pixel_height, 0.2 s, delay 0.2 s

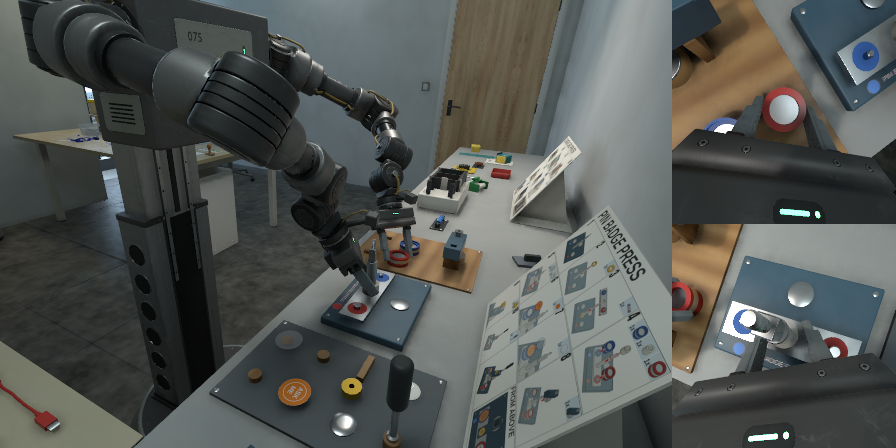R 86 405 652, 57 82 3, 5 0 -100, 49. L 178 429 832, 17 86 -49, -95 1 -31, 55. Base. Camera 451, 1 38 92, 100 -3 0

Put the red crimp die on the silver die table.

R368279053500500500500 L397254021500500501491 B500500500
